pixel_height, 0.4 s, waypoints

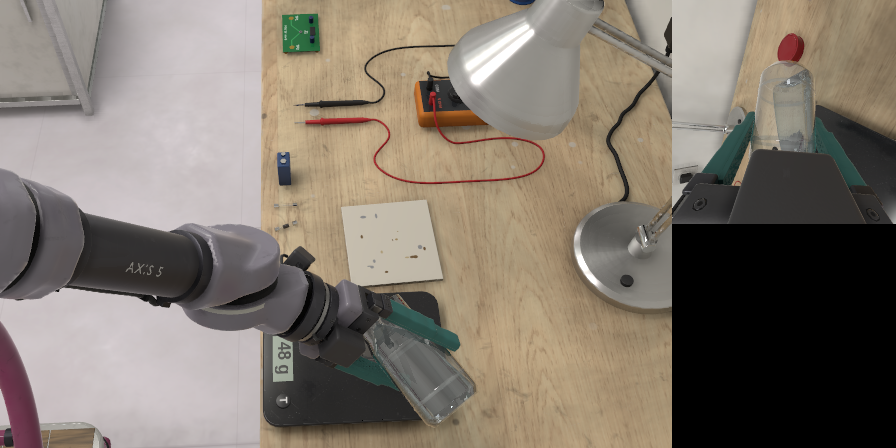R 90 789 379, 79 61 -7, -60 75 -28, 67. Camera 901, 0 82 58, 100 0 0

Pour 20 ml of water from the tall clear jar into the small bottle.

R423360113500500499490
